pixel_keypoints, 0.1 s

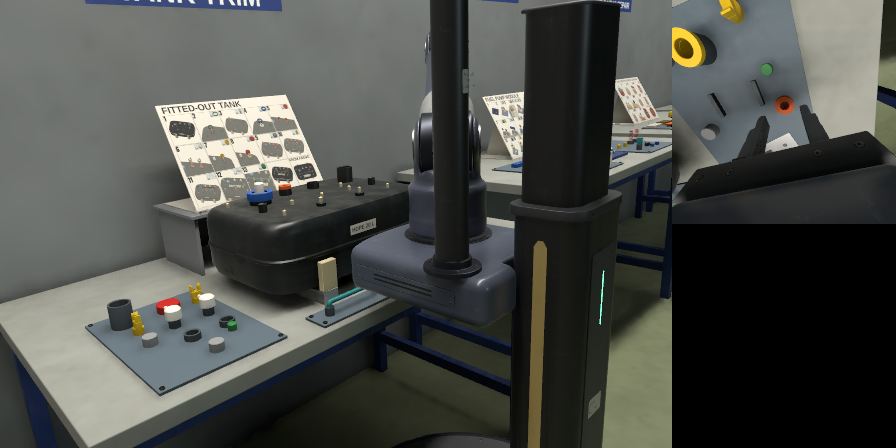R 342 -59 1575, 7 96 26, 74 -22 64, 47. Base. Camera 447, -7 -96 -26

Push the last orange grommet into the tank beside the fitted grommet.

R611422504606484505618476504 B500500500
